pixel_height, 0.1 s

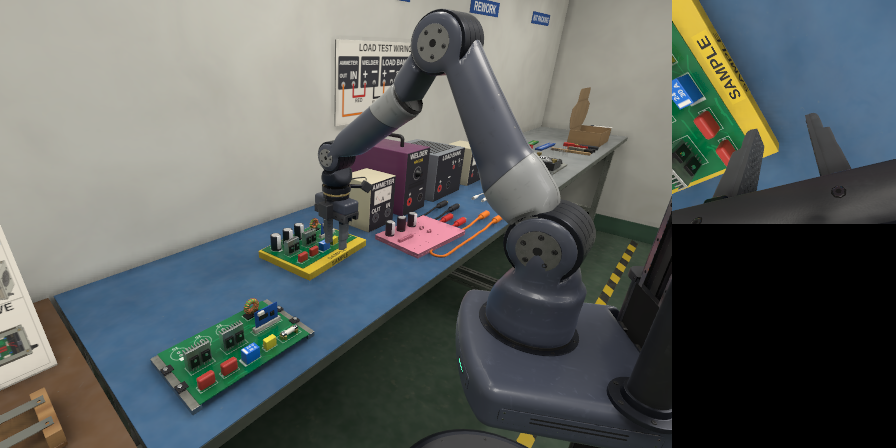R 3 436 872, 0 100 0, 68 1 -73, 41. Base. Camera 540, 0 41 91, 100 -1 0

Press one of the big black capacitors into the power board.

R347234104500501500500 B500500500
